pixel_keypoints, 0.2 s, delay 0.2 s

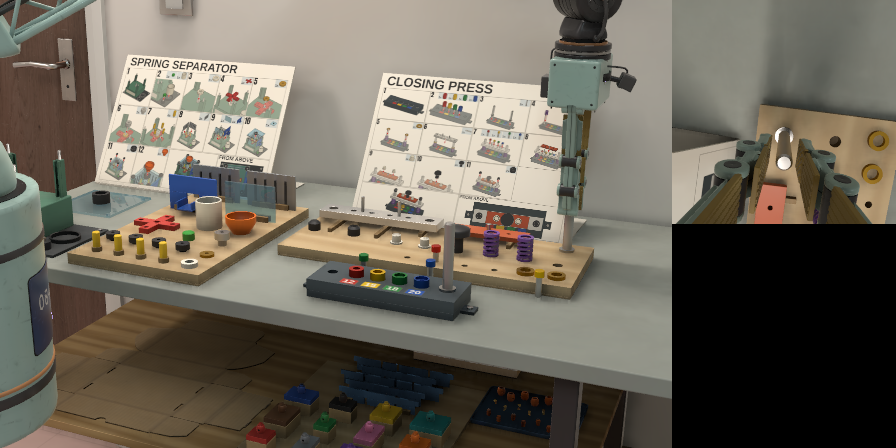R 397 -43 1671, 0 95 30, -41 28 -87, 29. Base. Camera 579, 0 -95 -30

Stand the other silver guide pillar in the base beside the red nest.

R738356500734458495730464506 B500500500
